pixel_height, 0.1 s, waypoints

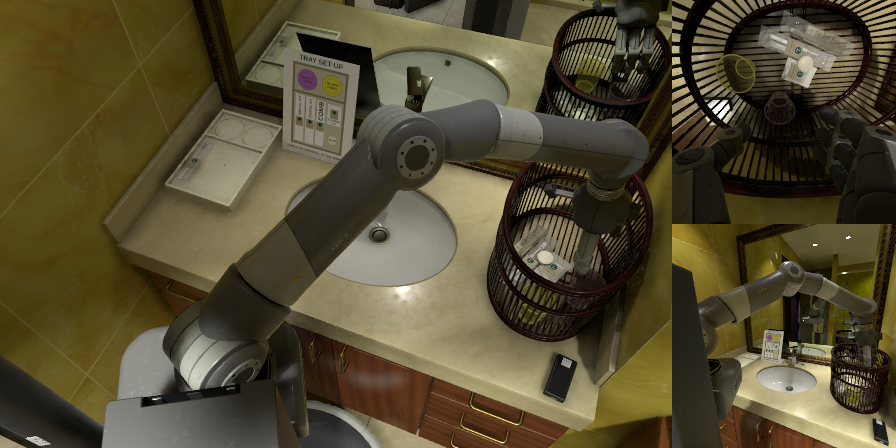R 473 967 610, 17 98 -5, 52 -5 85, 88, tips 0 -57 176, 30 54 178, 0 54 178, -30 54 178. Base. Camera 1184, -4 82 57, 100 5 0

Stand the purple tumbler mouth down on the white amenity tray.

R589253190489490489501t500499500i500500500m500500500r500500500 B501500500
